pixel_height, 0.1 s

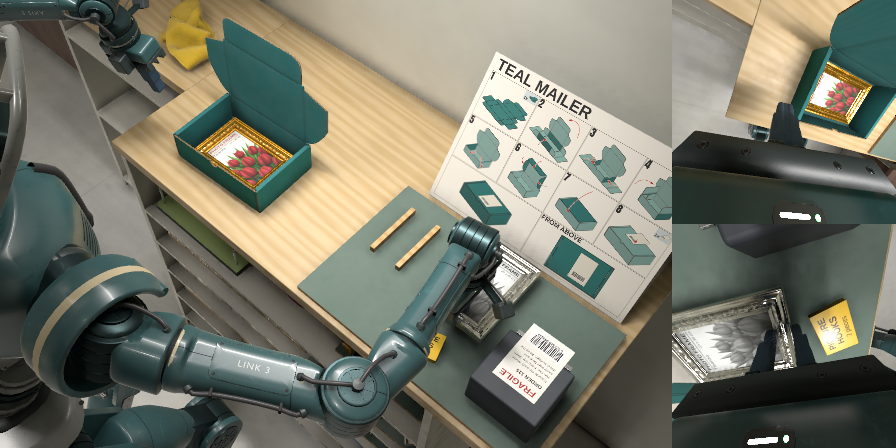R 190 1082 589, 0 100 -1, -69 0 -73, 24. L -361 985 1041, 26 96 5, 83 -20 -51, 0. Base. Camera 1124, -1 81 58, 100 1 0

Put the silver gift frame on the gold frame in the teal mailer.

R460297088500500500493 L156084139500500500501 B500500500
